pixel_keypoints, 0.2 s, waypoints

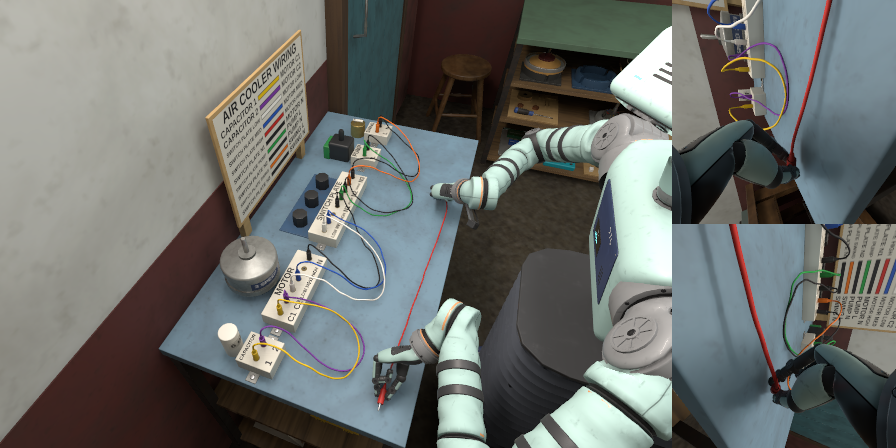R 305 -82 1150, 28 2 96, -93 -26 28, 0, tips 7 33 104, 23 45 106, 5 38 52. L 92 327 780, -22 97 10, 94 24 -26, 0, tips 13 -31 105, 13 -50 107, 5 -38 53. Base. Camera 1581, -2 -68 -74

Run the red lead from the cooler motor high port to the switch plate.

R605438485609452486602451486t506510496i493487494m500500500 L560655475551742489544738488t501490496i503514495m500500500 B500500500
